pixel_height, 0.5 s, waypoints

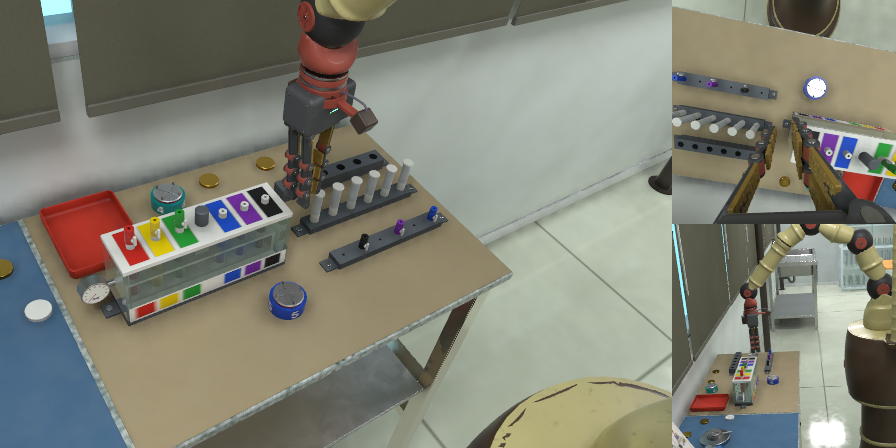R 59 625 722, 2 100 -1, -67 0 -74, 24. Camera 782, 11 69 71, 99 -16 0

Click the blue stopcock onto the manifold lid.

R402187110501518501500
